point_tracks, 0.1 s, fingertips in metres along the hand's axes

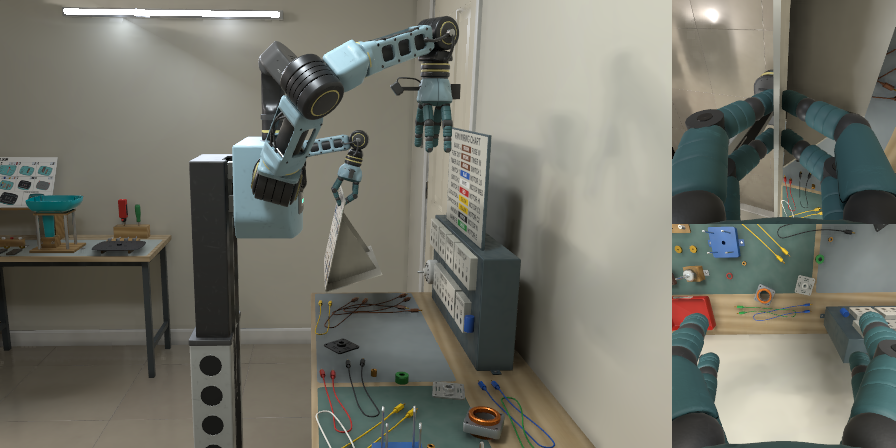R 203 -170 1263, -1 98 21, -4 -21 98, 112, tips 19 -66 131, 19 66 131, -19 66 131, -19 -66 131. L 22 -75 2061, -25 95 18, 97 24 9, 0, tips 19 3 128, 19 -9 129, -19 -10 130, -19 2 129. Base. Camera 713, 1 -98 -21
0: (433.7, 84.0, 1.238)
1: (437.6, 144.9, 1.199)
2: (425.3, 140.1, 1.327)
3 thumb: (0.019, -0.066, 0.131)
4 index: (0.019, 0.066, 0.131)
5 middle: (-0.019, 0.066, 0.131)
6 ring: (-0.019, -0.066, 0.131)
10: (350.5, 167.6, 2.039)
11: (344.3, 202.0, 2.062)
12: (338.7, 200.6, 2.060)
13 thumb: (0.019, 0.003, 0.128)
14 index: (0.019, -0.009, 0.129)
15 middle: (-0.019, -0.010, 0.130)
16 ring: (-0.019, 0.002, 0.129)
base: (0.000, 0.000, 0.000)

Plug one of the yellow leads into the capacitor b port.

0: (433.7, 84.0, 1.237)
1: (437.6, 144.9, 1.198)
2: (425.3, 140.1, 1.327)
10: (348.3, 166.5, 2.062)
11: (342.1, 200.4, 2.086)
12: (336.5, 199.0, 2.084)
13 thumb: (0.019, -0.016, 0.116)
14 index: (0.019, 0.025, 0.104)
15 middle: (-0.019, 0.027, 0.103)
16 ring: (-0.019, -0.032, 0.099)
